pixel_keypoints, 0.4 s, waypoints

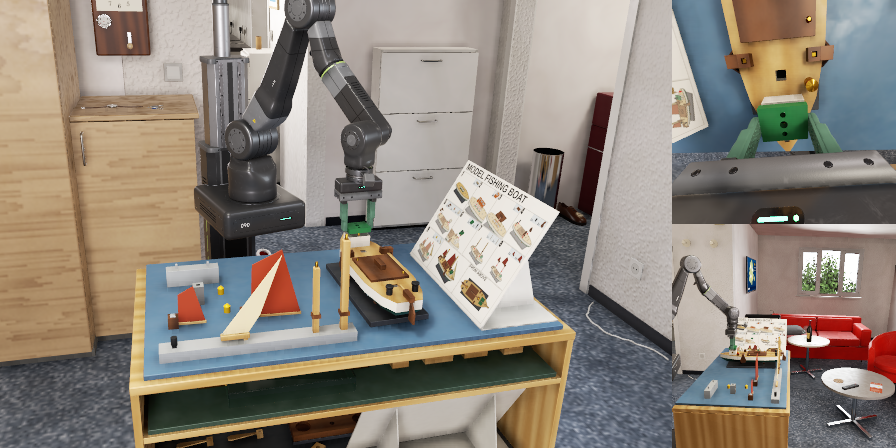R 53 1 1619, -2 93 36, -95 9 -30, 57. Base. Camera 713, 3 -94 -35

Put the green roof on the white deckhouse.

R522437501532502501508505502 B500500500
